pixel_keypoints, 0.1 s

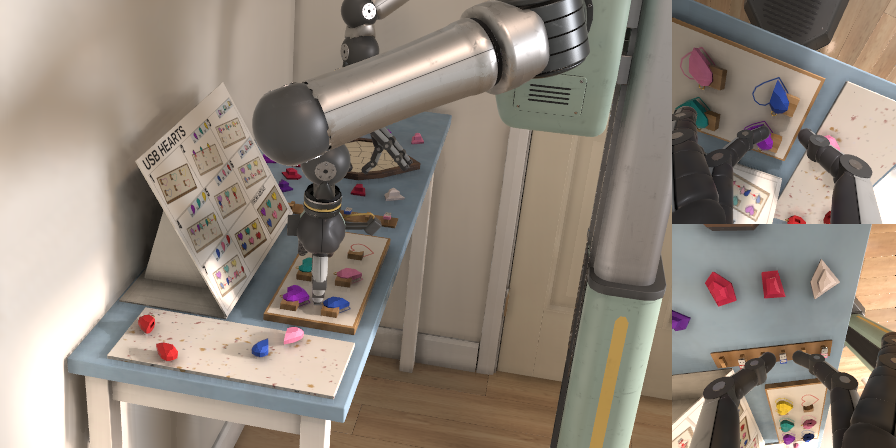R 43 -121 2010, -2 95 30, 97 8 -21, 18, tips 0 -19 144, 23 102 129, 0 18 146, -23 102 129. L -31 103 1608, -6 86 51, 5 52 -85, 32, tips 0 25 144, 23 -96 135, 0 -24 147, -23 -97 134. Base. Camera 1669, 5 -90 -44

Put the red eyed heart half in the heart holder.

R521325500509410500530412500t500500500i500500500m500500500r500500500 L446497490440606489452579491t500500500i500494495m500500500r500496497 B500500500
